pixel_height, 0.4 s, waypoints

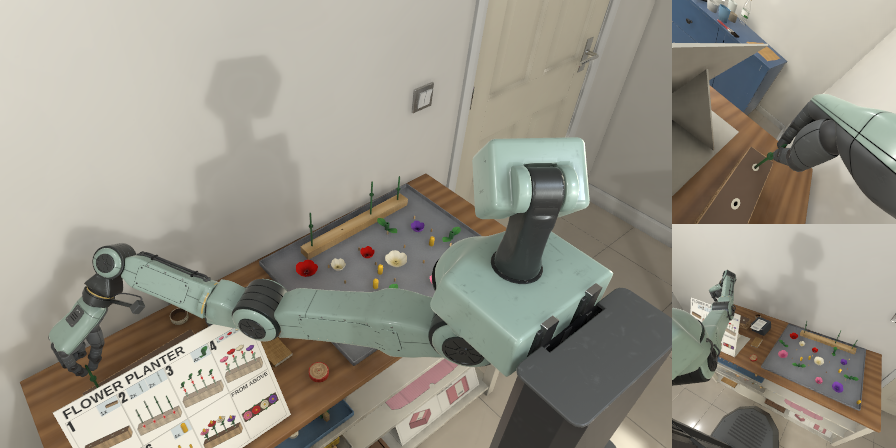R -563 1041 677, -6 99 -8, -71 -10 -70, 0, tips 20 46 149, 22 68 150, 8 53 83, -13 50 73. Base. Camera 1215, -1 67 74, 100 1 0

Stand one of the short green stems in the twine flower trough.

R087367170500501500500t501504499i501496498m500500500r500500501 B500500500
